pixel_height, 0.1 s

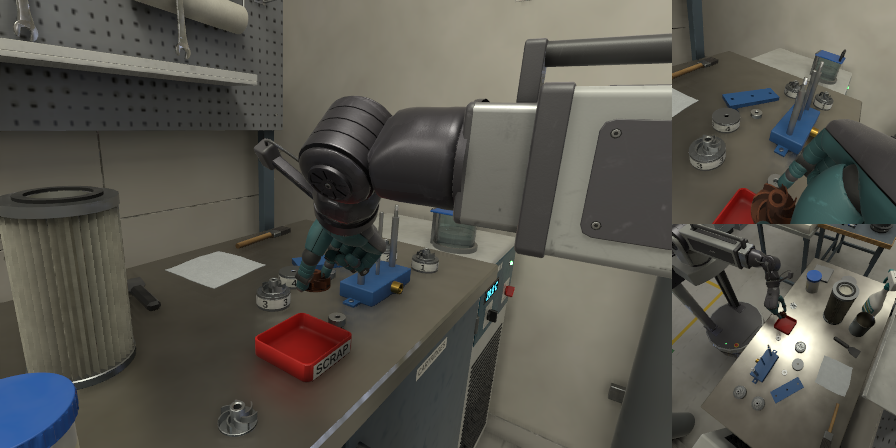R -16 201 476, -36 91 22, 50 -1 86, 16, tips 18 20 122, 15 69 123, 7 33 70, -8 29 64, -17 31 57. Base. Camera 319, 1 26 96, 100 -4 0

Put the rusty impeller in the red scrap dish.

R315278116499500500485t499516496i502483497m500500500r500500498l501500501 B500500500
